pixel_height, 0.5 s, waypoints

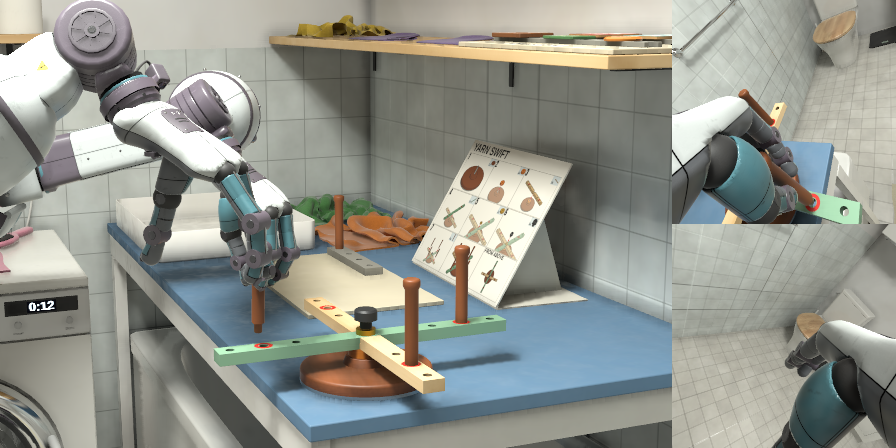R -143 256 1165, 0 100 0, 87 0 -50, 119, tips 21 -14 152, 30 130 154, 6 130 155. L -117 369 1556, 1 100 0, -86 1 51, 8, tips 21 -44 152, 33 -72 154, 8 -71 154. Camera 547, 0 19 98, 100 1 0

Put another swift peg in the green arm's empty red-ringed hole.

R204256291500498501500 L258282165500500500492t502484495i498510497m500505498
